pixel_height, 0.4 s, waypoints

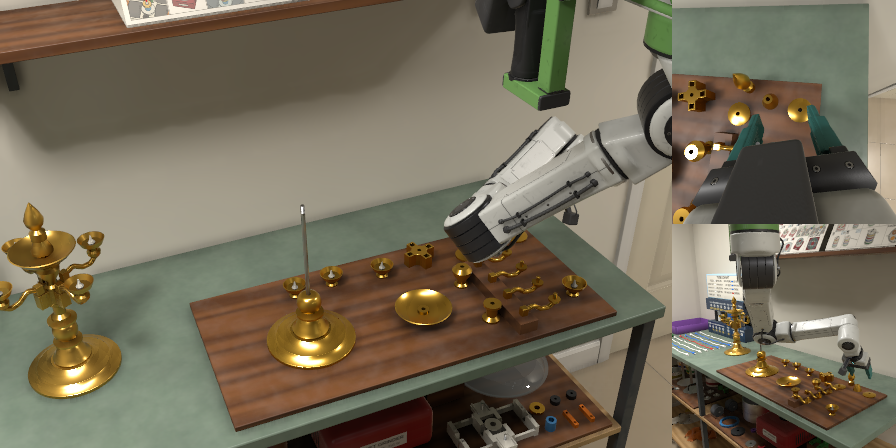R 374 917 1474, -36 79 50, 81 0 59, 64. Base. Camera 1035, -2 54 84, 100 4 0

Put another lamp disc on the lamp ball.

R518207118500500500500 B514473500
